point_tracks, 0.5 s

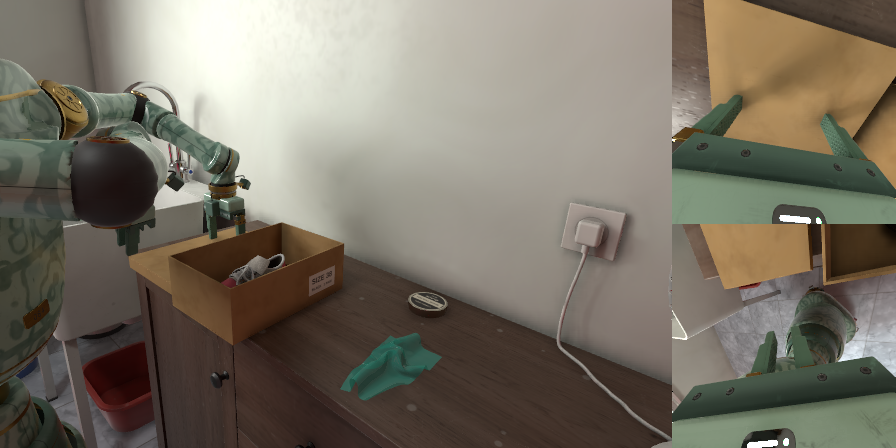R -398 38 819, -27 77 58, 72 56 -42, 21. L -285 42 1116, -2 94 33, 76 24 -61, 110. Camera 450, 3 -95 -32
0: (125.7, 191.9, 0.749)
1: (121.1, 236.7, 0.827)
2: (132.2, 249.3, 0.810)
10: (222.6, 194.7, 1.076)
11: (241.0, 245.8, 1.076)
12: (211.1, 232.9, 1.156)

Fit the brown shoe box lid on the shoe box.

0: (109.7, 218.5, 0.795)
1: (96.2, 255.3, 0.867)
2: (104.0, 268.5, 0.852)
10: (224.2, 187.2, 1.068)
11: (243.2, 238.6, 1.069)
12: (212.6, 226.2, 1.148)
